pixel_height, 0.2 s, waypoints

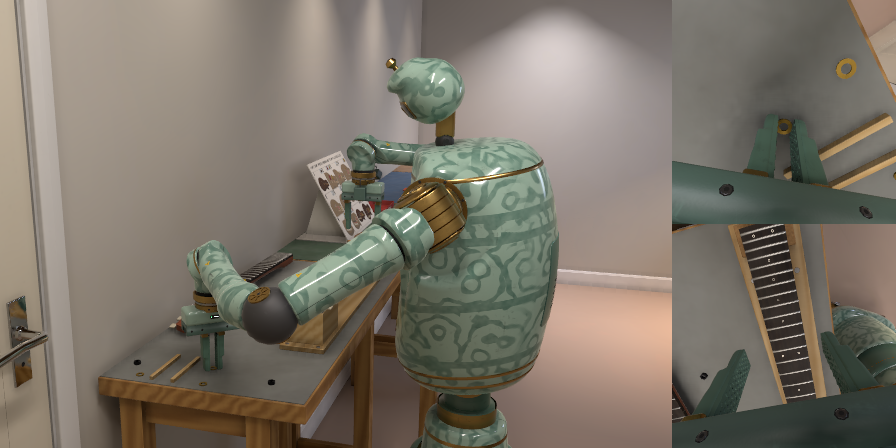R 77 444 1963, 0 100 0, 96 0 -27, 70. L -244 594 1359, 0 100 0, -91 -1 -42, 14. Base. Camera 606, 0 22 98, 100 -1 0

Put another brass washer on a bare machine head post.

R361224162 L211363011499500500486 B500500500
